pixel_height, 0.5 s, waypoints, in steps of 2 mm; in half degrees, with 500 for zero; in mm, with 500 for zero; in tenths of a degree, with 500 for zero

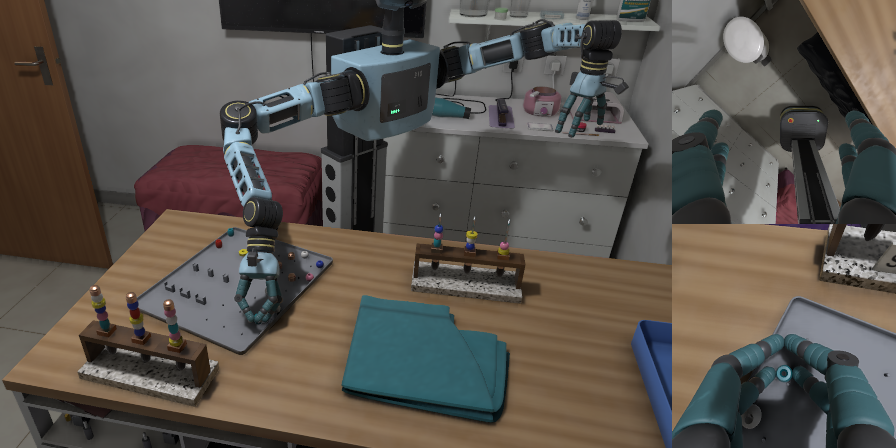R -172 775 903, -4 76 -65, -100 0 6, 0, tips 19 -7 131, 19 8 131, -19 16 132, -19 -16 132. L 623 518 1342, 0 100 0, -78 0 -62, 112, tips 19 66 131, 19 -66 131, -19 -66 131, -19 66 131. Base. Camera 1657, 0 52 86, 100 0 0

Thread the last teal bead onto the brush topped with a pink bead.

R285292466t500502498i500496497m500493498r500507498 L579123570500500500500 B500500500
